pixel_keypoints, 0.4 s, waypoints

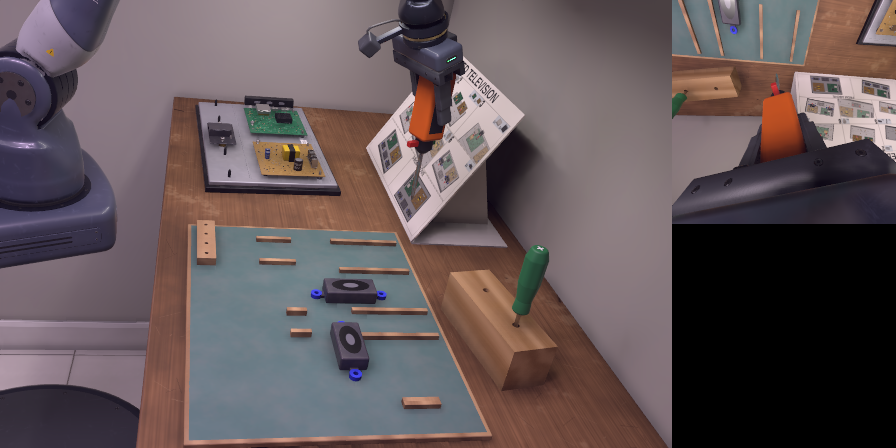R 150 -175 1078, 18 75 64, -53 -48 70, 42. Base. Camera 635, 14 -86 -48

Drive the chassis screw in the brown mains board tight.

R523201601541304606520289592
